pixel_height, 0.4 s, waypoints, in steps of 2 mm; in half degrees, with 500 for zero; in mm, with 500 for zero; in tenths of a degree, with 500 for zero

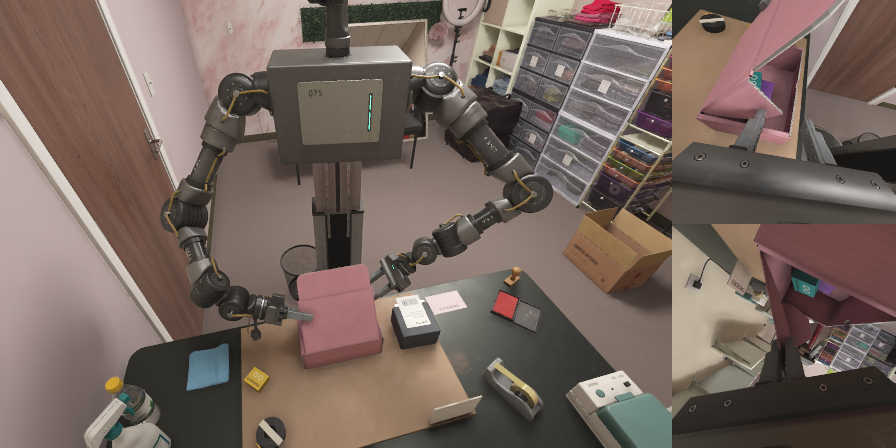R -95 792 526, 95 30 -2, -18 63 75, 6. L 95 815 636, -74 64 -18, -23 0 97, 50. Base. Camera 1709, -1 65 76, 100 2 0

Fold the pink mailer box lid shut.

R308315457497500498498 L373285454501499499500 B500500500
